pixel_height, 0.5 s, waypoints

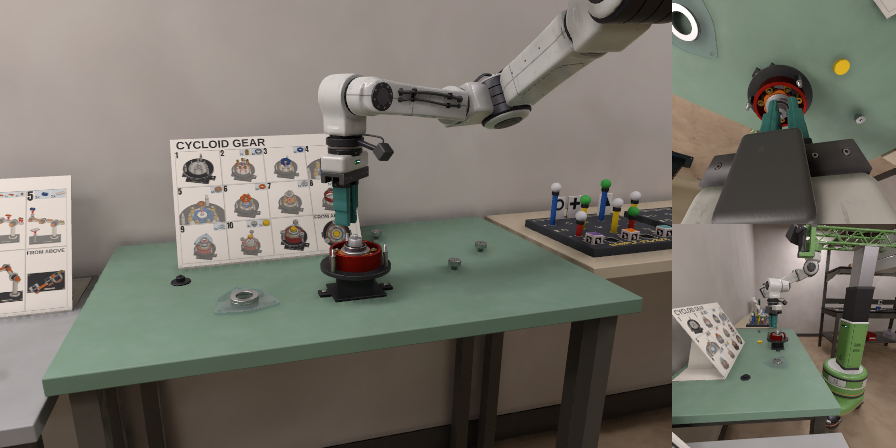R 15 248 909, 0 100 0, 52 0 86, 15. Base. Camera 389, 0 28 96, 100 1 0

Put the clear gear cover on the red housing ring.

R254271056500500500556 B500500500
